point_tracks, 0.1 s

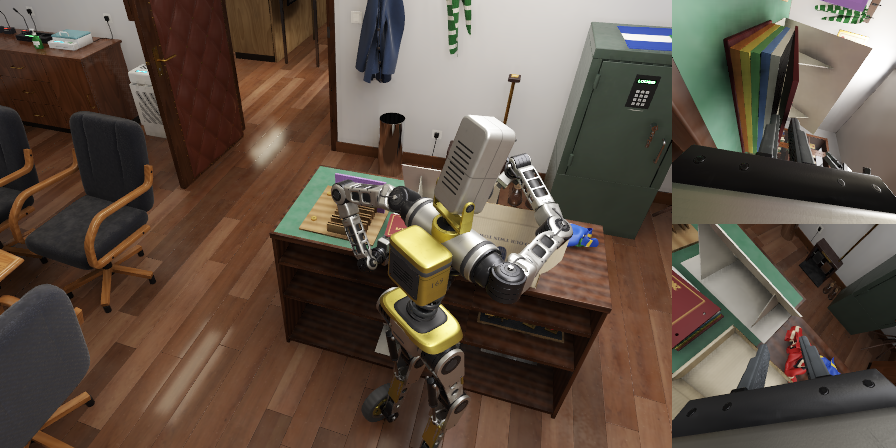R 647 -166 1833, 8 19 98, 71 -70 8, 42. L 258 65 1964, 66 -42 62, 2 -82 -58, 14. Base. Camera 2170, -2 -78 -63
0: (511.9, 170.3, 1.716)
1: (497.7, 185.3, 1.831)
2: (508.7, 174.2, 1.835)
10: (380.1, 252.4, 1.889)
11: (397.9, 235.6, 1.954)
12: (397.1, 242.1, 1.974)
base: (0.000, 0.000, 0.000)

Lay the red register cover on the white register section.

10: (380.1, 252.1, 1.891)
11: (397.9, 235.4, 1.956)
12: (397.2, 241.9, 1.975)
